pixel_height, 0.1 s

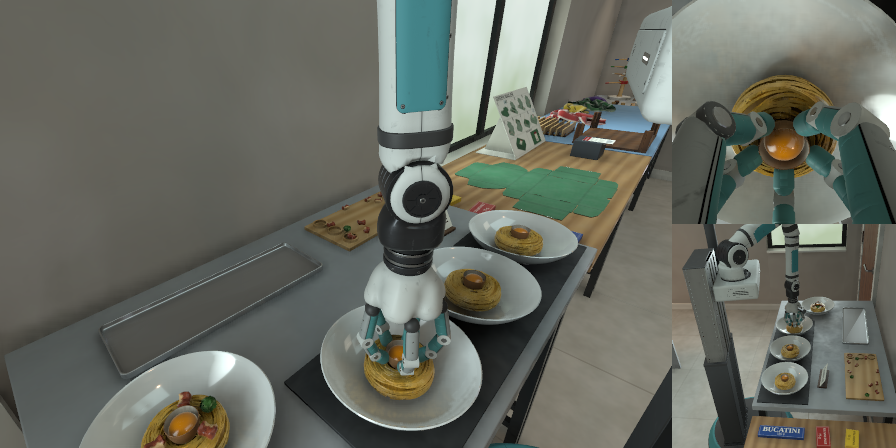R 82 398 367, 0 100 0, 61 0 -79, 36, tips 0 -26 147, 25 -8 146, 16 21 147, -15 20 147, -24 -8 147. Base. Camera 456, -1 46 89, 100 3 0

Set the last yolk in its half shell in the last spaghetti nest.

R399347058500500500498t500499500i499500500m500499500r500499500l501500500 B500500500
